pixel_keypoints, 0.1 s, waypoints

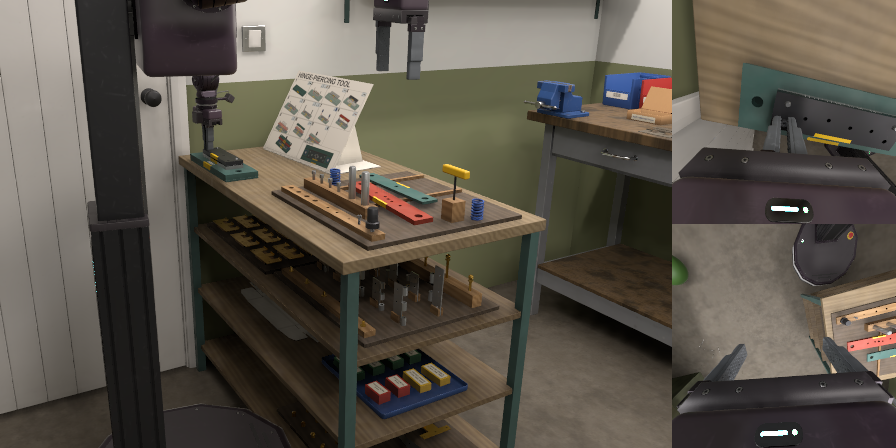R 102 -259 1134, -1 95 33, -34 -31 89, 110. L -407 -250 2185, -2 95 32, 62 26 -74, 9. Base. Camera 1361, 1 -95 -33

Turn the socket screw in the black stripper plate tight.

R563154500577273500544260500 L371326500373383502372381500
